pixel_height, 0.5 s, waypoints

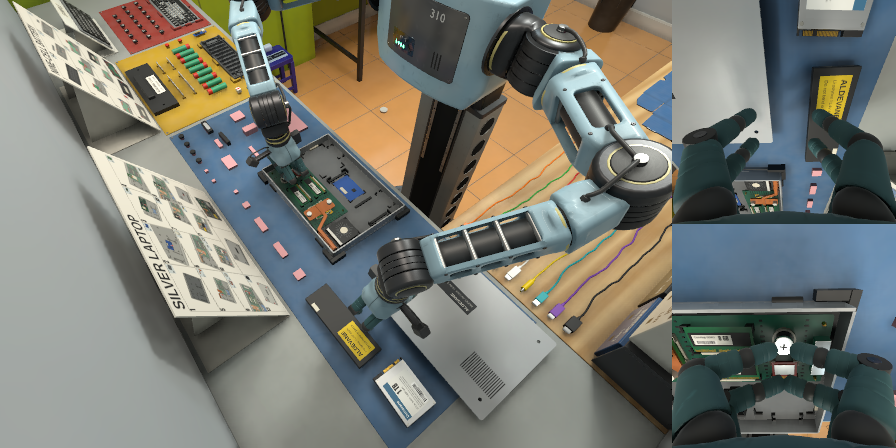R -135 723 629, 8 100 5, -60 1 80, 9, tips 19 -13 109, 19 13 109, -19 7 108, -19 -6 108. L 70 679 248, -7 99 11, -82 0 -58, 57, tips 18 37 131, 19 -36 131, -19 -37 131, -19 36 131. Base. Camera 750, -2 84 55, 100 2 0

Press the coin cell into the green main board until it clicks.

R290173027500500500491t500502499i500497498m500499499r500502499 L406383061488500492499t500500500i500500500m500501500r500500500 B500500500
